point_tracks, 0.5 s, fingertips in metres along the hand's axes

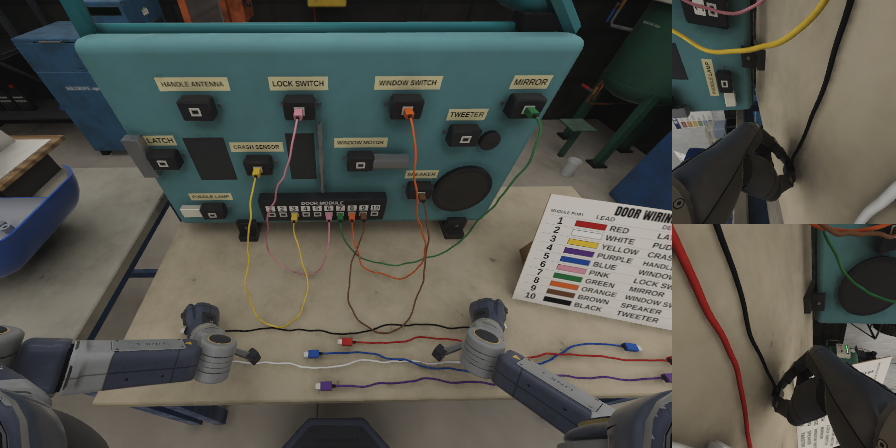R 407 260 700, 71 48 53, 0 -74 67, 4, tips 15 32 124, 16 59 126, 6 44 67, -10 40 59, -21 40 53. L -363 270 694, -71 49 51, 3 75 -67, 3, tips 15 -34 124, 16 -60 125, 6 -44 67, -10 -40 59, -21 -40 53. Base. Head 0 48. Camera 710, 0 -67 -74
0: (472.7, 309.7, 0.637)
1: (495.0, 328.7, 0.692)
2: (491.4, 319.4, 0.708)
3 thumb: (0.015, 0.032, 0.124)
4 index: (0.016, 0.059, 0.126)
5 middle: (0.006, 0.044, 0.067)
6 ring: (-0.010, 0.040, 0.059)
7 little: (-0.021, 0.040, 0.053)
10: (215.3, 314.1, 0.632)
11: (191.2, 333.5, 0.686)
12: (194.1, 324.2, 0.701)
13 thumb: (0.015, -0.034, 0.124)
14 index: (0.016, -0.060, 0.125)
15 middle: (0.006, -0.044, 0.067)
16 ring: (-0.010, -0.040, 0.059)
17 little: (-0.021, -0.040, 0.053)
base: (0.000, 0.000, 0.000)
head: (0.001, 0.838)

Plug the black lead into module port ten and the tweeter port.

0: (476.9, 306.2, 0.604)
1: (499.6, 325.6, 0.660)
2: (496.4, 317.6, 0.674)
3 thumb: (0.017, 0.050, 0.118)
4 index: (0.019, 0.042, 0.119)
5 middle: (0.006, 0.044, 0.063)
6 ring: (-0.011, 0.042, 0.056)
7 little: (-0.021, 0.041, 0.051)
10: (212.3, 311.2, 0.599)
11: (187.4, 331.1, 0.654)
12: (190.1, 322.9, 0.667)
13 thumb: (0.017, -0.050, 0.118)
14 index: (0.019, -0.043, 0.119)
15 middle: (0.006, -0.044, 0.063)
16 ring: (-0.010, -0.041, 0.057)
head: (0.004, 0.837)
